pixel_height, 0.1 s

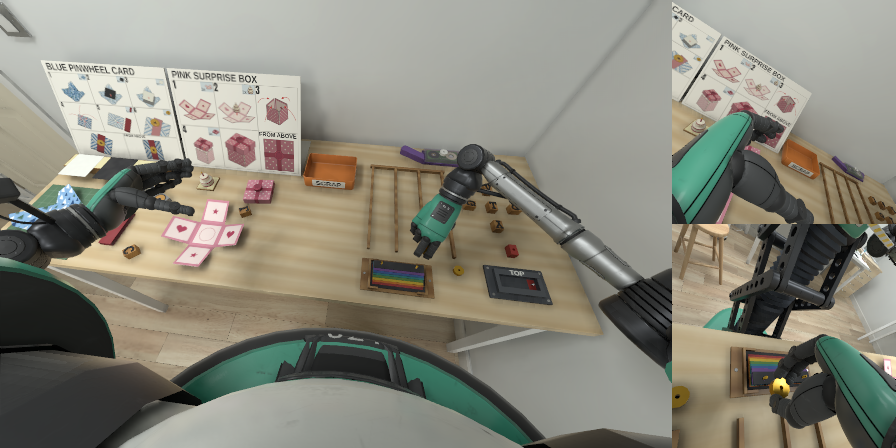R 222 522 275, 1 100 1, -63 1 -78, 18, tips 15 32 124, 24 64 125, 6 65 125, -10 43 56, -22 42 51. L -279 333 303, 88 34 33, 33 4 -94, 96, tips 15 12 123, 21 -106 124, 4 -106 125, -13 -107 122, -28 -104 102. Base. Camera 618, 0 84 55, 100 0 0

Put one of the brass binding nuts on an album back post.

R406250096499451500485t501518494i498491497m500490496r500500500l501499501 L185185285 B500500500
